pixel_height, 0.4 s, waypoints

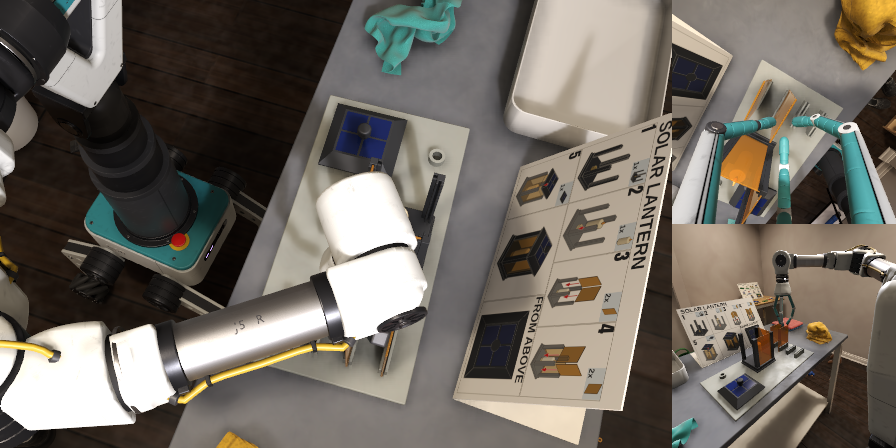R 28 858 247, -1 100 0, -96 -1 28, 28, tips 0 -20 199, 18 10 199, -18 10 200. Camera 1027, 1 92 39, 100 -1 0

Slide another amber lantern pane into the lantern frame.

R352314140500500500483t500509500i493496500m509495500
